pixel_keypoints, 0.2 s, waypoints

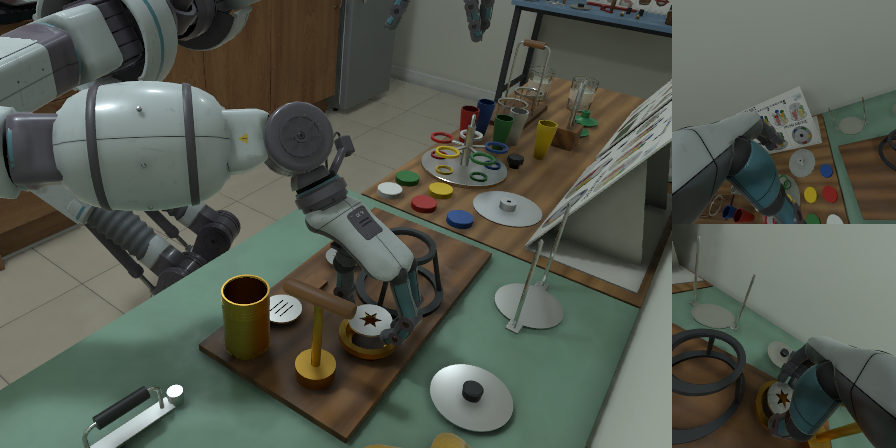R 48 121 723, -3 85 53, 78 35 -52, 51, tips 21 20 153, 34 91 155, 9 92 155. L 166 -335 918, -6 84 55, -97 -18 17, 119, tips 22 14 152, 30 -130 154, 6 -130 154. Camera 556, 6 -84 -55

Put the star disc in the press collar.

R540528505518625499552653510t501513499i499494499m500494499
